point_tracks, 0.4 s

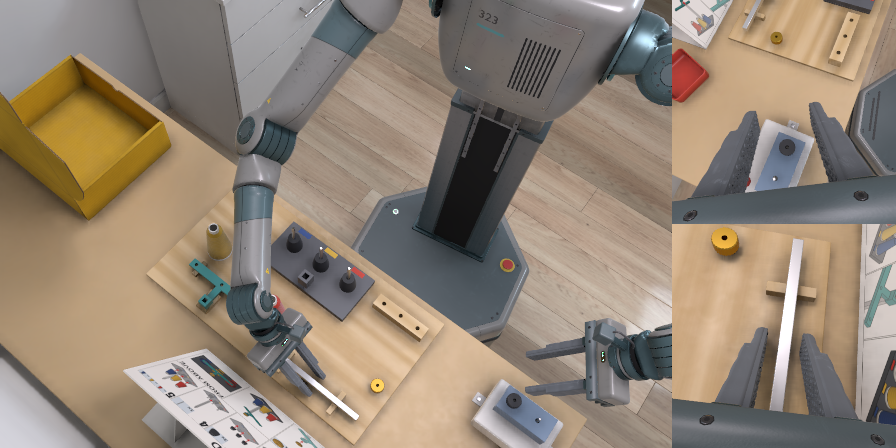R -50 329 1378, 43 70 58, -62 69 -38, 34. L 350 262 1162, -58 29 76, 15 -88 45, 52. Camera 1403, 2 -46 -89
0: (283.9, 346.7, 1.309)
1: (319.2, 370.6, 1.388)
2: (302.9, 390.8, 1.368)
10: (594.0, 362.8, 1.071)
11: (534.3, 352.0, 1.178)
12: (533.8, 392.1, 1.146)

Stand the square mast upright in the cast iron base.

0: (284.1, 346.6, 1.309)
1: (314.2, 377.0, 1.382)
2: (308.2, 384.5, 1.374)
10: (594.1, 363.1, 1.071)
11: (534.4, 352.3, 1.178)
12: (533.9, 392.4, 1.146)
